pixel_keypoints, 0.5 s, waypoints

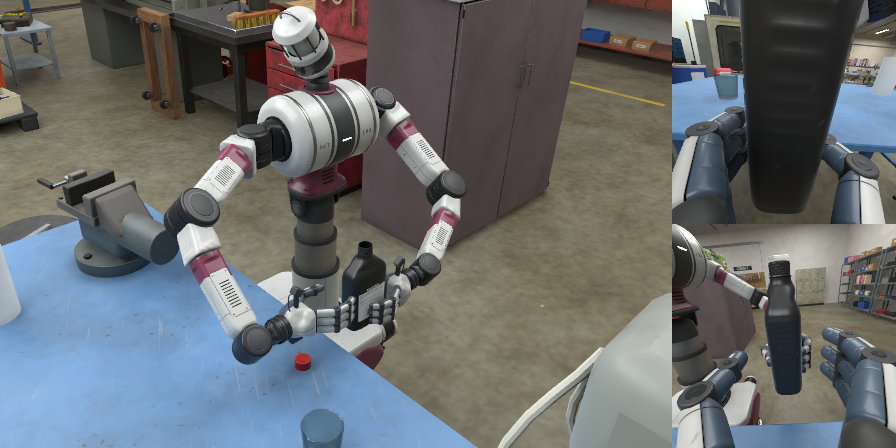R -5 174 1389, 73 -34 60, 68 38 -62, 85, tips 0 -52 145, 23 51 146, 0 51 147, -23 51 147. L 71 203 1489, -73 34 -59, -68 -38 63, 50, tips 0 34 145, 23 -34 146, 0 -34 146, -23 -34 146. Camera 1902, 1 -86 -51

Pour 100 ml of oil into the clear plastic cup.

R481622533506579527532604535t500507500i500491500m500491500r500491500 L559590500519611497535627503t500466487i500521495m500521495r500521495
